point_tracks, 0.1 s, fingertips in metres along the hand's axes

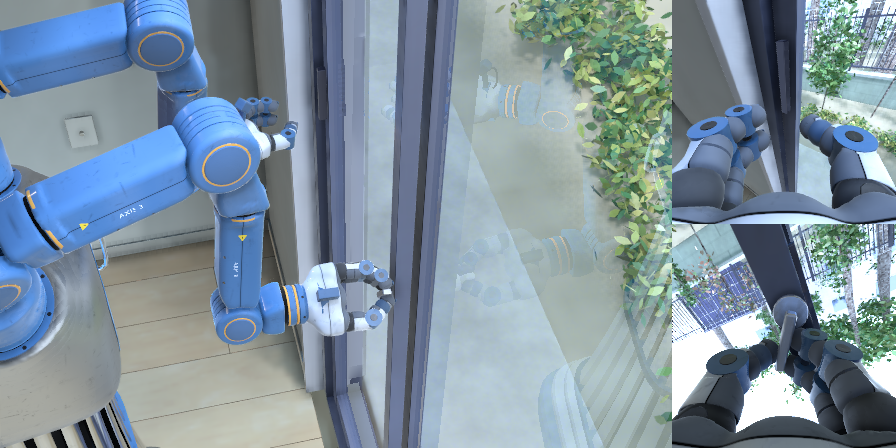R 66 103 1629, 97 -13 18, -17 -95 26, 5, tips 0 -16 116, 14 14 118, -16 10 115. L -104 -181 1925, 70 -41 58, 70 53 -48, 30, tips 0 27 116, 15 -26 117, -15 -26 118. Camera 2367, -1 -66 -75
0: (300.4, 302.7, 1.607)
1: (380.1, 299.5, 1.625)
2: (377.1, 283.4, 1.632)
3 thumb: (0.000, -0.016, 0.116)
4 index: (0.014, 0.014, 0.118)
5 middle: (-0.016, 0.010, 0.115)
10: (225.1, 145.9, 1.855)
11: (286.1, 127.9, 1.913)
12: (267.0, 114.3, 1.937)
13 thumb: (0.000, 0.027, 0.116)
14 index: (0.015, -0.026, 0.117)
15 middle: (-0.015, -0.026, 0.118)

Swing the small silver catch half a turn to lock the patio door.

0: (297.7, 293.3, 1.616)
1: (377.0, 287.7, 1.633)
2: (373.9, 276.8, 1.644)
3 thumb: (0.000, -0.007, 0.111)
4 index: (0.016, 0.007, 0.114)
5 middle: (-0.016, 0.008, 0.114)
10: (225.1, 145.6, 1.856)
11: (286.1, 127.8, 1.914)
12: (267.1, 114.1, 1.938)
14 index: (0.015, -0.027, 0.117)
15 middle: (-0.016, -0.026, 0.118)
